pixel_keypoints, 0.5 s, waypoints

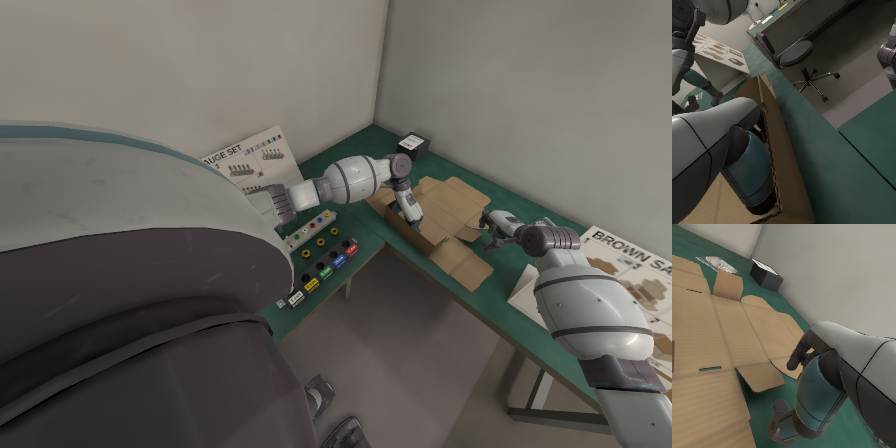R 531 42 810, 2 46 89, 14 -88 45, 32, tips 24 22 137, 24 95 138, 9 54 93. L 262 17 887, 0 61 79, -64 -61 47, 12, tips 24 -36 131, 26 -81 132, 9 -54 90. Base. Camera 1514, 0 -61 -80

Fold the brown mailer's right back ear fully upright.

R665493505645529501643505507t500500500i500500501m500500500 L571479513559503514567512509t500502502i499497503m500500500 B501500500
